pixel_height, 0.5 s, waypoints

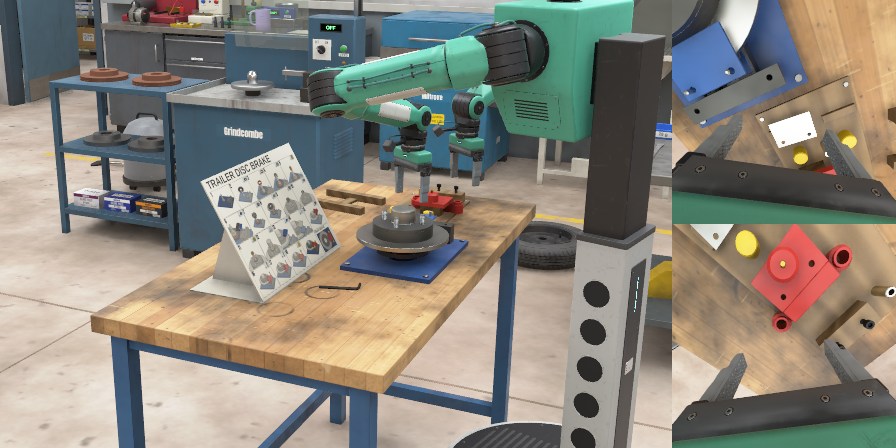R 373 701 2637, 0 100 0, -46 0 89, 98. L 205 695 2452, -1 100 0, -52 0 85, 102. Base. Camera 806, 0 30 95, 100 0 0

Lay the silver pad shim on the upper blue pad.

R464177105500500500500 L419206057500439500500 B500500500
